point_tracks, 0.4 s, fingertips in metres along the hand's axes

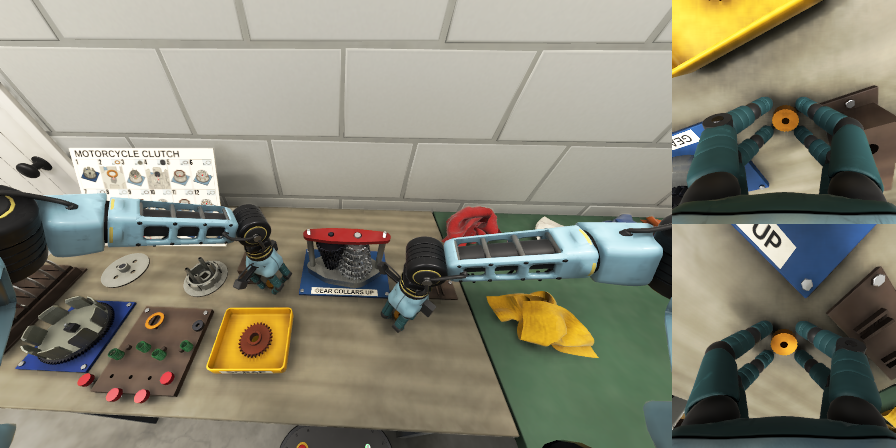R 158 223 550, 0 71 70, 77 -45 45, 23, tips 19 -19 131, 19 20 131, -19 20 131, -19 -20 131. L -175 159 615, 0 71 70, -91 -29 29, 23, tips 19 20 131, 19 -19 131, -19 -20 131, -19 20 131. Base. Head -2 45. Camera 561, 0 -71 -70
0: (410.9, 289.3, 0.465)
1: (393.7, 319.6, 0.540)
2: (404.9, 308.5, 0.559)
3 thumb: (0.019, -0.019, 0.131)
4 index: (0.019, 0.020, 0.131)
5 middle: (-0.019, 0.020, 0.131)
6 ring: (-0.019, -0.020, 0.131)
10: (261.0, 254.3, 0.530)
11: (264.7, 278.2, 0.621)
12: (277.6, 283.9, 0.608)
13 thumb: (0.019, 0.020, 0.131)
14 index: (0.019, -0.019, 0.131)
15 middle: (-0.019, -0.020, 0.131)
16 ring: (-0.019, 0.020, 0.131)
base: (0.000, 0.000, 0.000)
head: (-0.038, 0.778)

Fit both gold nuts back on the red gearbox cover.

0: (410.9, 289.3, 0.465)
1: (395.5, 317.7, 0.543)
2: (403.2, 310.2, 0.556)
3 thumb: (0.019, -0.011, 0.131)
4 index: (0.019, 0.013, 0.131)
5 middle: (-0.019, 0.015, 0.131)
6 ring: (-0.019, -0.013, 0.131)
10: (261.0, 254.2, 0.530)
11: (266.7, 279.0, 0.619)
12: (275.6, 282.9, 0.610)
13 thumb: (0.019, 0.012, 0.131)
14 index: (0.019, -0.012, 0.131)
15 middle: (-0.019, -0.013, 0.131)
16 ring: (-0.019, 0.013, 0.131)
